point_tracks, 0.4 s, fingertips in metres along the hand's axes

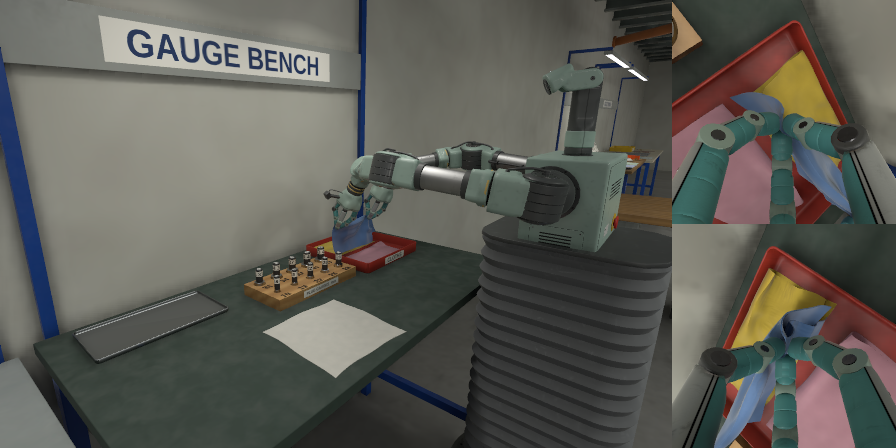R 137 -37 1601, -37 75 54, 65 63 -43, 4, tips 0 -8 146, 8 7 147, -9 7 147. L 10 0 1455, -36 76 54, -65 -62 43, 4, tips 0 8 146, 9 -7 147, -8 -7 147. Base. Camera 1372, 0 -97 -26
0: (381.9, 190.0, 1.535)
1: (367.1, 212.0, 1.606)
2: (371.1, 215.6, 1.595)
3 thumb: (0.000, -0.008, 0.146)
4 index: (0.008, 0.007, 0.147)
5 middle: (-0.009, 0.007, 0.147)
10: (350.1, 197.0, 1.390)
11: (335.5, 221.0, 1.460)
12: (339.7, 225.0, 1.450)
13 thumb: (0.000, 0.008, 0.146)
14 index: (0.009, -0.007, 0.147)
15 middle: (-0.008, -0.007, 0.147)
base: (0.000, 0.000, 0.000)

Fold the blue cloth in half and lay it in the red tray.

0: (390.2, 181.4, 1.501)
1: (377.1, 206.5, 1.566)
2: (380.8, 209.2, 1.557)
3 thumb: (0.000, -0.002, 0.144)
4 index: (0.009, 0.005, 0.146)
5 middle: (-0.009, 0.005, 0.147)
10: (358.6, 188.0, 1.355)
11: (345.9, 215.5, 1.420)
12: (349.8, 218.5, 1.410)
13 thumb: (0.000, 0.002, 0.143)
14 index: (0.009, -0.005, 0.147)
15 middle: (-0.008, -0.005, 0.147)
